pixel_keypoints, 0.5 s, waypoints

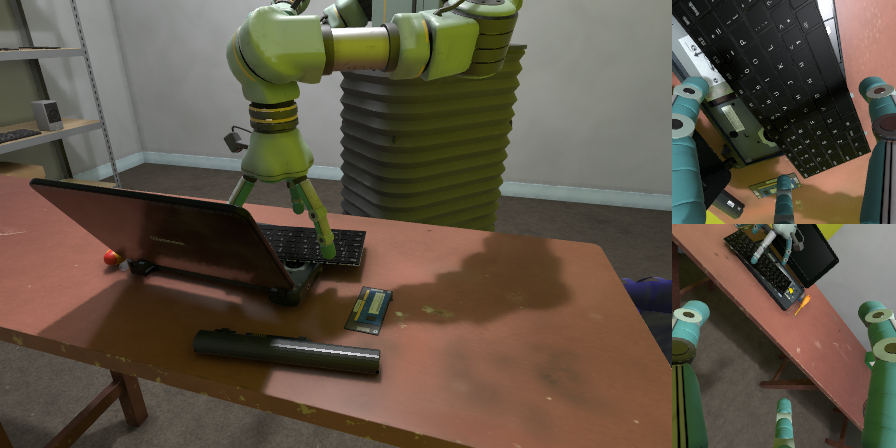R -138 -368 875, -12 84 -53, -98 -17 -5, 142, tips 0 -82 147, 71 41 147, -71 41 147. L -74 10 582, 2 88 47, 16 -46 87, 142, tips 0 82 147, 71 -41 147, -71 -41 147. Camera 309, -1 -91 -42

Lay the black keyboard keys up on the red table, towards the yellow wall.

R446197500472256500398233500 L442411522462489519433575525
